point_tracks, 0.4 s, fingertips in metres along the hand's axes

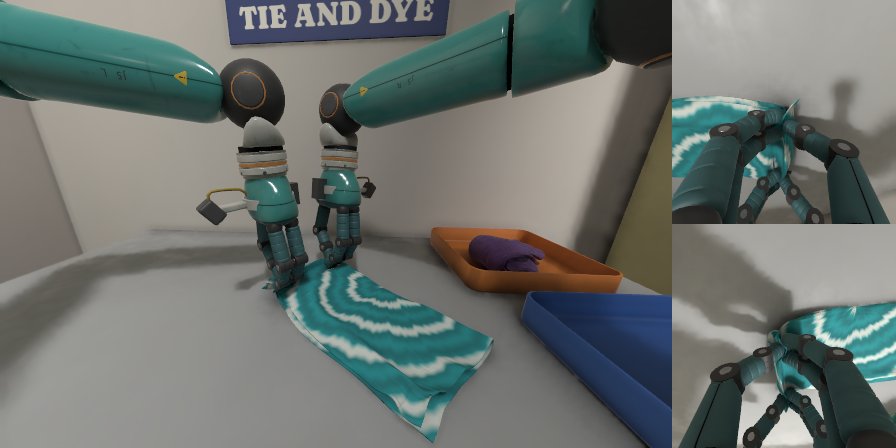R -6 56 391, -7 97 21, 64 21 -74, 0, tips 0 -8 144, 12 5 145, -12 4 146. L -81 76 334, 6 94 34, -64 -22 73, 0, tips 0 7 143, 12 -9 145, -12 -9 146. Base. Head 6 17. Camera 206, 0 -96 -29
0: (336.5, 185.9, 0.365)
1: (328.1, 253.5, 0.398)
2: (335.2, 257.1, 0.384)
3 thumb: (0.000, -0.008, 0.144)
4 index: (0.012, 0.005, 0.145)
5 middle: (-0.012, 0.004, 0.146)
10: (267.8, 195.1, 0.293)
11: (277.6, 271.5, 0.341)
12: (283.9, 276.7, 0.327)
13 thumb: (0.000, 0.007, 0.143)
14 index: (0.012, -0.009, 0.145)
15 middle: (-0.012, -0.009, 0.146)
base: (0.000, 0.000, 0.000)
head: (0.102, 0.298)

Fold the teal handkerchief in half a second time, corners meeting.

0: (352.8, 120.8, 0.323)
1: (338.1, 201.0, 0.363)
2: (346.2, 203.8, 0.348)
3 thumb: (0.000, 0.005, 0.138)
4 index: (0.012, -0.003, 0.141)
5 middle: (-0.012, -0.008, 0.140)
10: (277.6, 114.2, 0.258)
11: (284.8, 210.7, 0.311)
12: (291.6, 214.4, 0.296)
13 thumb: (0.000, -0.003, 0.139)
14 index: (0.012, 0.001, 0.141)
15 middle: (-0.012, 0.002, 0.142)
